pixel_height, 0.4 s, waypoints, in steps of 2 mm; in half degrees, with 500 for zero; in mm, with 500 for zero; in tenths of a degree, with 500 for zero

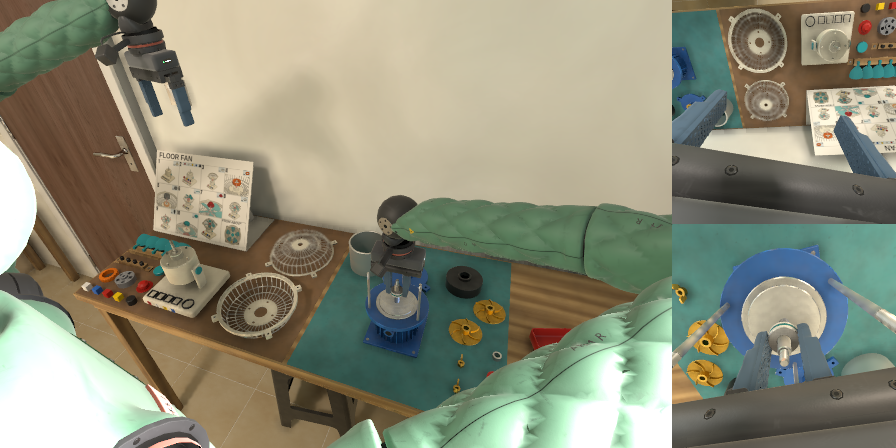R 91 642 602, 0 100 0, -93 0 38, 28. L -359 237 739, 0 100 0, -78 0 63, 110. Base. Camera 1571, -5 59 81, 100 8 0

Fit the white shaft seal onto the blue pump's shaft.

R396297449500500500489 L170113667 B500500500
